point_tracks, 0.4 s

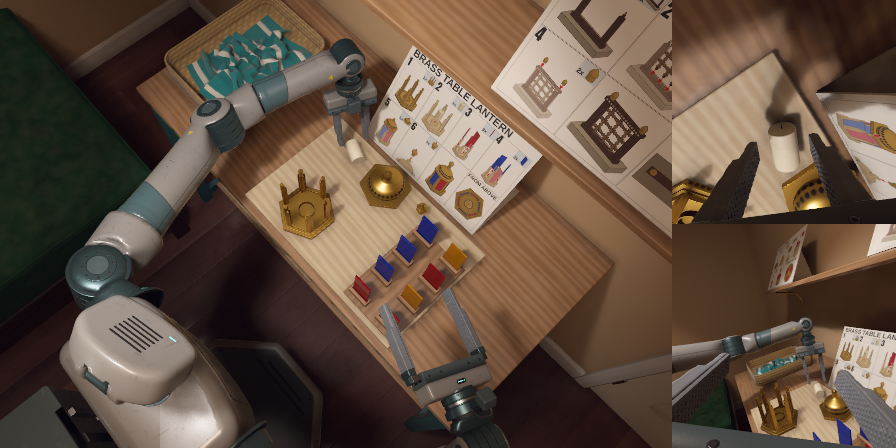R 148 144 985, -34 -85 41, 88 -14 45, 128. L 46 -237 1486, 8 58 81, 95 -29 12, 60. Base. Camera 2166, 0 -37 -93
0: (445.4, 366.3, 0.936)
1: (382.4, 311.7, 0.952)
2: (449.5, 294.7, 1.018)
10: (349.3, 102.4, 1.389)
11: (365.7, 132.0, 1.491)
12: (337.8, 140.0, 1.481)
base: (0.000, 0.000, 0.000)

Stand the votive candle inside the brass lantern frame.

0: (445.5, 366.3, 0.936)
1: (382.5, 311.7, 0.952)
2: (449.6, 294.6, 1.018)
10: (349.9, 113.2, 1.422)
11: (365.9, 141.5, 1.524)
12: (338.7, 149.3, 1.515)
